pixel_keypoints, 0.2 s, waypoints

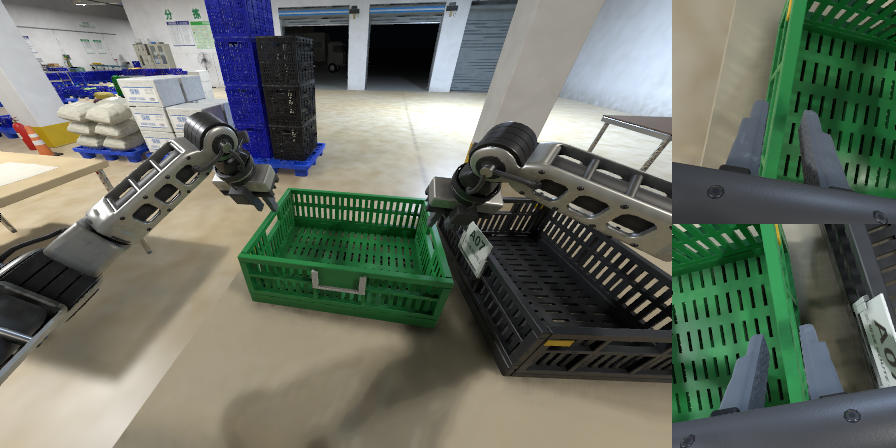R 222 -4 499, 1 43 90, 99 13 -7, 26. L -164 -43 551, 15 45 88, 98 6 -20, 26. Base. Head 9 36. Camera 455, 0 -81 -58

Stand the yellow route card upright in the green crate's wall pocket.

R637437472594483478616488481 L399410480437462482419462485 B500500500
